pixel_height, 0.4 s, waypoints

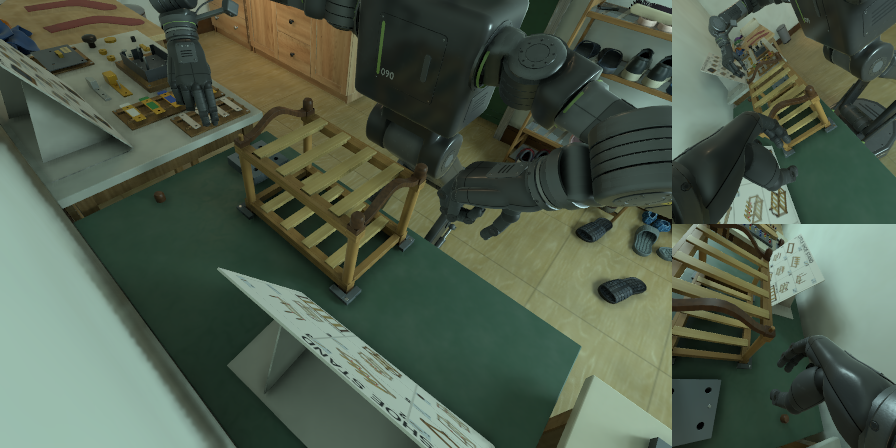R -244 410 655, 1 100 1, 33 0 -95, 35, tips 15 22 124, 24 72 125, 7 72 125, -10 40 66, -22 38 59. L 224 361 332, 6 100 6, 71 0 -71, 36, tips 15 -21 124, 24 -72 126, 7 -72 125, -10 -40 66, -21 -39 60. Base. Camera 635, 5 75 66, 100 -7 0

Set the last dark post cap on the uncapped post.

R177150140500553500501t500500500i500499500m500499500l500500500 L470221273500500500499t500500500m500500500r500500500l500500500 B500500500
